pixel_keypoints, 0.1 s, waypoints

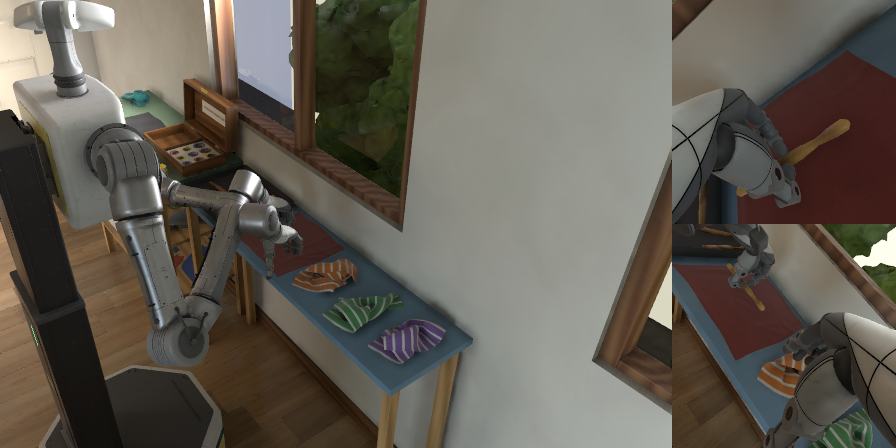R -156 102 1641, -3 83 56, 45 -49 75, 104, tips 9 -10 133, 25 112 135, 6 113 135, -11 113 131. L -178 27 1925, -4 83 56, -77 33 -54, 1, tips 18 -39 122, 19 -64 123, 7 -48 70, -11 -46 61. Base. Camera 1137, 3 -83 -56

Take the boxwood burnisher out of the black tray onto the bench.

R441500500430573500454537500t500500500i500500500m500500500r500500500 L445469501444518502447516499t500497498i500504499m500500500r500500500 B500500500
